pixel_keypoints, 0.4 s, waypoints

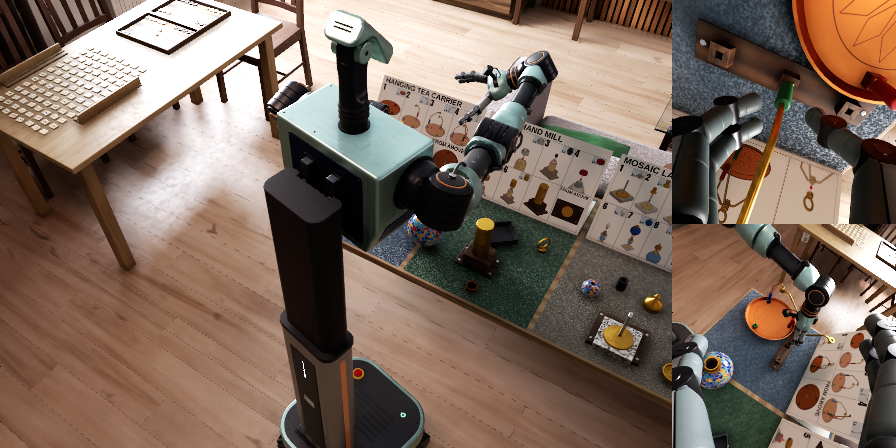R 367 -364 1752, -77 23 59, 4 -91 40, 126, tips 0 -75 146, 12 74 147, -12 74 147. L 170 -220 2183, 16 65 74, -96 -9 28, 35, tips 0 27 146, 12 -26 147, -12 -26 147. Base. Camera 1546, -5 -69 -73

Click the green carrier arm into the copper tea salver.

R663290500t500500500i500500500m500500500 L543379512541415509551417511t500490500i500509500m500509500 B500500500
